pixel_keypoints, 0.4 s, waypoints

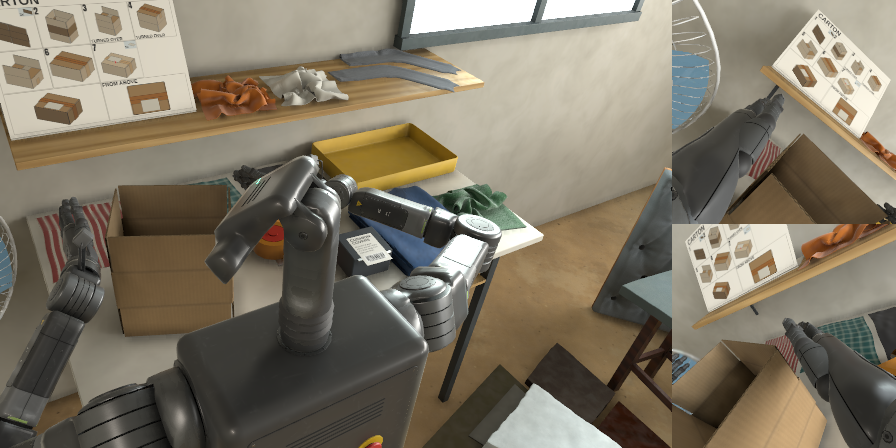R -209 -44 1271, -86 50 -10, -43 -60 68, 29, tips 56 104 75, 27 143 97, 4 153 102, -18 145 97, -39 120 88. L -449 -1 1130, 38 -35 85, 88 42 -22, 30, tips 55 -104 74, 27 -143 97, 4 -154 102, -18 -145 98, -40 -123 85. Base. Camera 1805, 10 -80 -60

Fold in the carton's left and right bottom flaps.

R459431485421492491412470493t500500500i500500500m500500500r500500500l500502497 L216522495277516496264498499t500500500i500500500m500500500r500500500l500500500 B500500500
